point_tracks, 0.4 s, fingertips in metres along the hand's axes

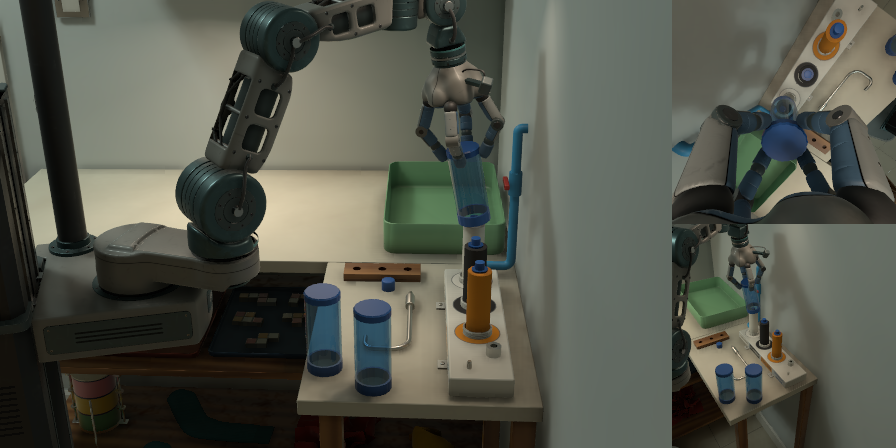R 222 -128 1583, 20 89 41, -94 5 34, 52, tips 0 -35 157, 36 0 157, 0 36 157, -35 0 157. Base. Camera 812, -3 -92 -40
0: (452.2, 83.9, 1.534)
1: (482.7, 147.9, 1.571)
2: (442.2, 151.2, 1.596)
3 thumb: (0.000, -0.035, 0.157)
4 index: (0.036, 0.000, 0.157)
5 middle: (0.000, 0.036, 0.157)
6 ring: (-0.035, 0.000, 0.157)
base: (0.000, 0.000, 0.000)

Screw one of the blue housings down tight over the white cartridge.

0: (475.0, 115.9, 1.563)
1: (489.8, 182.2, 1.603)
2: (457.7, 180.0, 1.619)
3 thumb: (0.000, -0.024, 0.153)
4 index: (0.019, 0.000, 0.151)
5 middle: (0.000, 0.019, 0.151)
6 ring: (-0.019, 0.000, 0.151)
